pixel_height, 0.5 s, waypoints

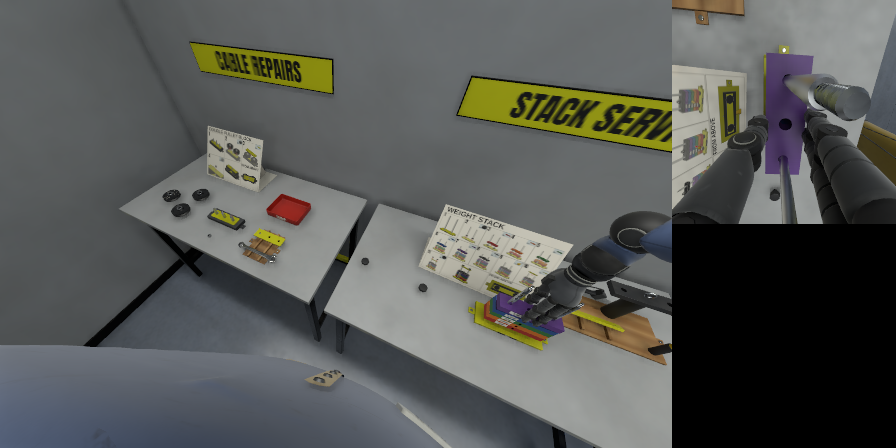R 637 728 276, -3 100 -7, -44 -7 -90, 48, tips 0 -34 190, 15 37 192, -15 37 192. Base. Camera 890, 0 75 66, 100 1 0

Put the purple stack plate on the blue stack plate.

R533306163500500500535t500479497i500535493m500537493 B500501500
